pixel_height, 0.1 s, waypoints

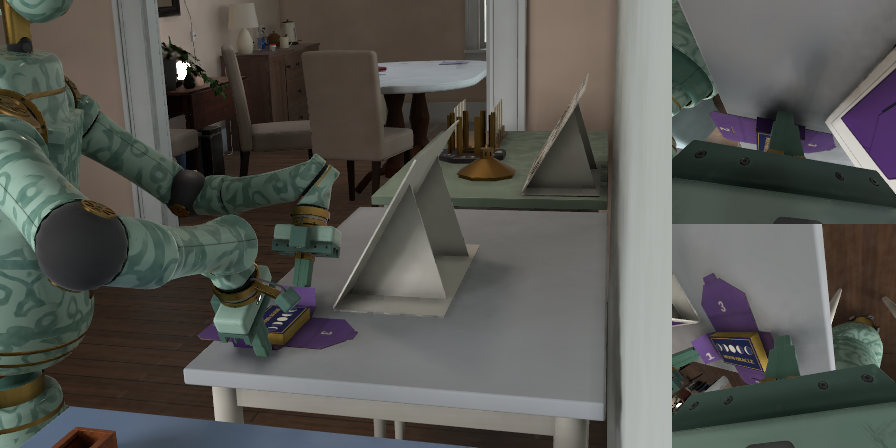R -135 509 1227, 16 88 44, -28 47 -84, 0. L -86 508 1448, -15 88 -45, 95 0 -32, 0. Base. Camera 530, -1 26 97, 100 5 0

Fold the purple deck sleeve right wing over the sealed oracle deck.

R262349016499500500500 L300298017501500500500 B500500500
